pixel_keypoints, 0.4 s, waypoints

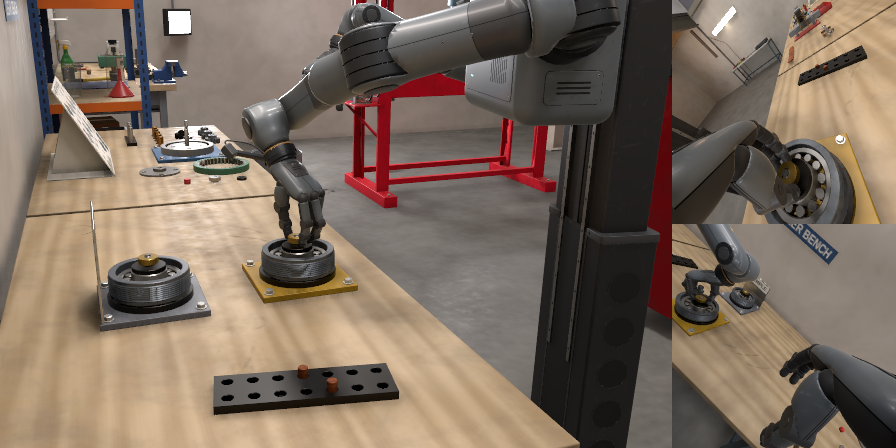R -32 -280 1631, -1 95 31, -88 14 -45, 71, tips 17 3 124, 28 90 125, 6 90 125, -13 40 67. L -72 19 1272, 0 95 31, -72 -21 66, 28, tips 17 -24 124, 26 -69 125, 6 -68 125, -13 -41 58. Camera 492, 0 -95 -30

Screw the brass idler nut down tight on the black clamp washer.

R486246500502321499470325501t500500500i500500499m500500500r500500500 L459419501452508503469519496t500505500i500495500m500494500r500500502
